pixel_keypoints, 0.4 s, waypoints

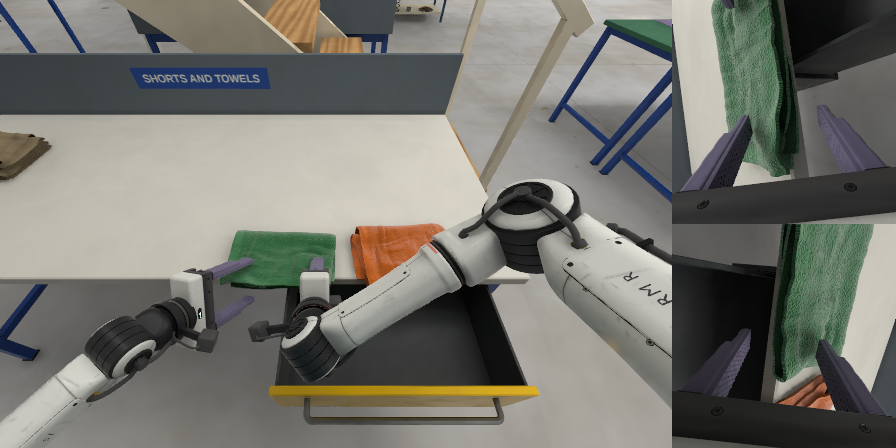R -40 127 609, -3 -13 99, 0 -99 -13, 79. L -200 128 609, 35 -15 93, 0 99 16, 78. Base. Head 0 49. Camera 1356, 0 -65 -76

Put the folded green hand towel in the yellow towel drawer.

R480594528482596521481537524 L372599523413599519411538519 B500500500
